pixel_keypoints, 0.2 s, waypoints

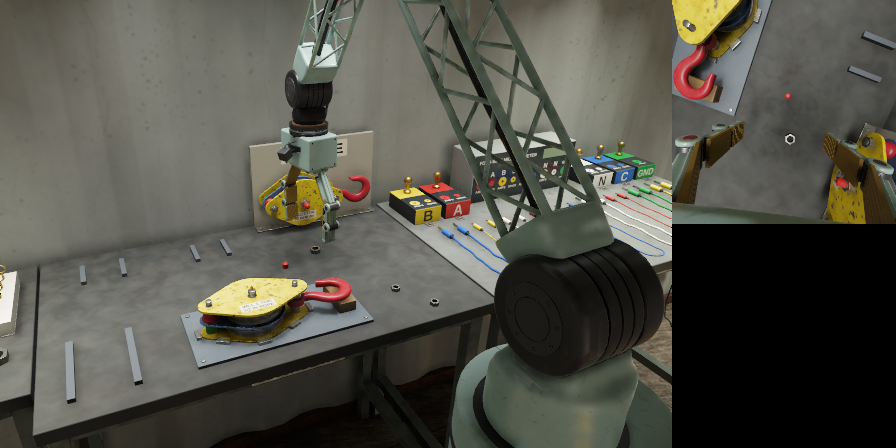R -66 5 1356, -2 91 42, -60 -35 72, 147. Camera 694, 1 -90 -44

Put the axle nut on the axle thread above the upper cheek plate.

R477443528499525533457492523
